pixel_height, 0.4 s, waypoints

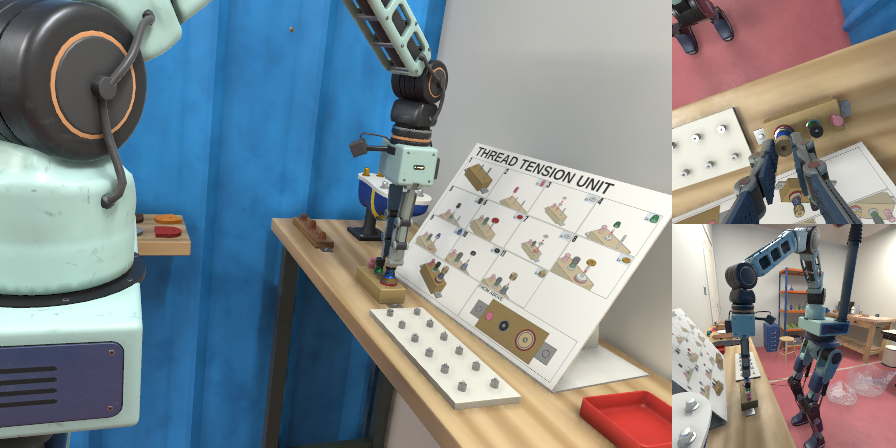R 133 284 908, 1 100 1, -27 0 96, 19. Base. Camera 372, 3 27 96, 99 -12 0

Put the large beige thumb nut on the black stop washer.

R391249087502604501481 B500500500
